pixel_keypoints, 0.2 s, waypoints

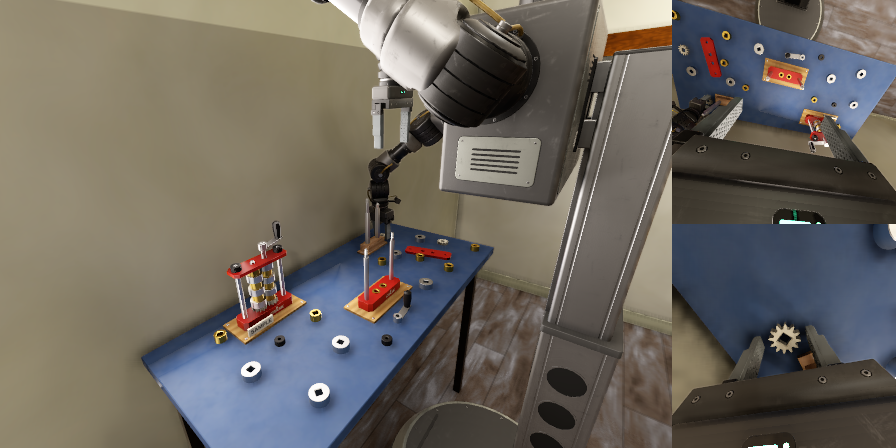R 198 43 1333, 11 91 41, 60 27 -76, 59. L 137 -205 751, 5 93 36, -64 31 -70, 110. Base. Camera 553, -5 -93 -37

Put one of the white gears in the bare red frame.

R543475500540511492549516509 L556294500540379500568369500 B500500500
